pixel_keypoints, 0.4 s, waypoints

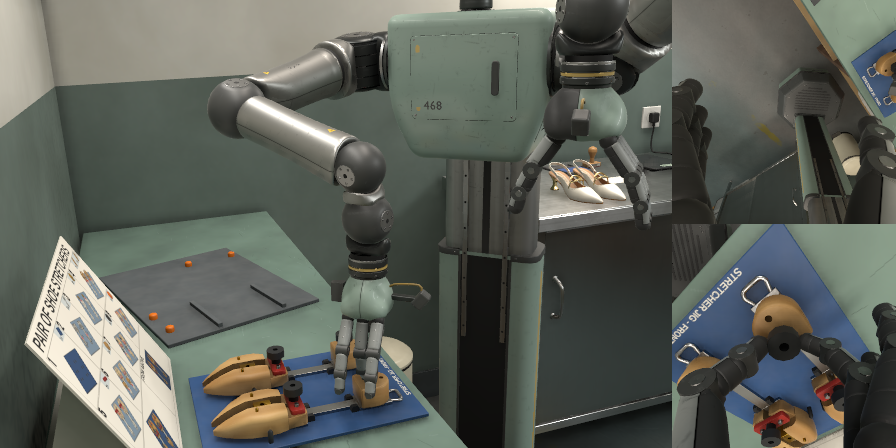R 51 218 1021, 2 97 23, -31 22 -93, 24, tips 0 -22 145, 23 79 145, 0 20 147, -23 78 145. L 298 -21 808, 4 96 29, -89 -10 44, 126, tips 0 76 145, 23 -74 147, 0 -74 147, -23 -74 147. Base. Camera 1429, -4 -96 -29

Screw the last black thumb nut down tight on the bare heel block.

R527598499525698501538716498t500498500i500500500m500502499r500500500 L745327500679465500803480500 B500500500
